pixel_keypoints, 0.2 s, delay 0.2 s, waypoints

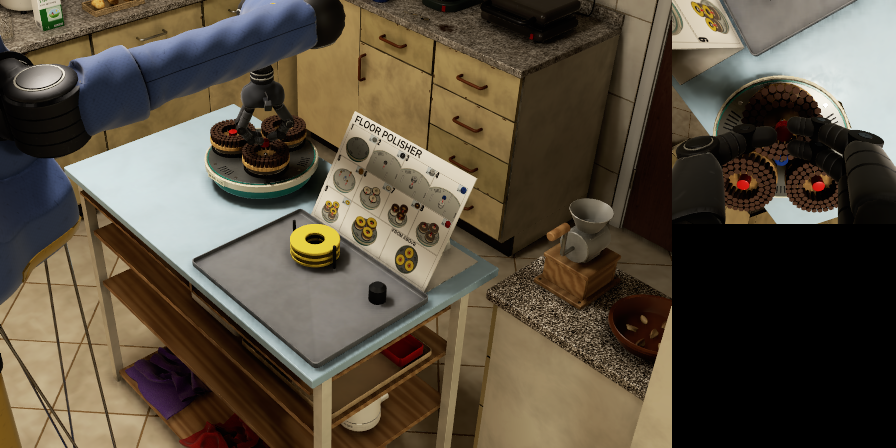R -189 -221 2410, -1 82 58, -98 10 -16, 11, tips 0 -20 159, 15 13 160, -15 15 161. Base. Camera 1393, 1 -81 -58

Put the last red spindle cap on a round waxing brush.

R426321504432379504425381505t500505498i500499500m500497498 B500500500
